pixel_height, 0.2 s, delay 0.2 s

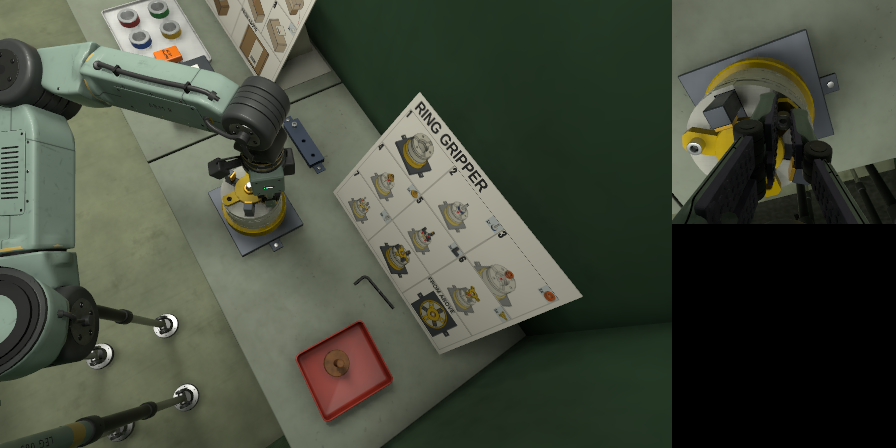R -59 633 291, 0 100 0, 21 0 -98, 9. Base. Camera 760, 10 93 35, 99 -11 0

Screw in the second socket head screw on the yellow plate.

R269195128500610500491 B500500500
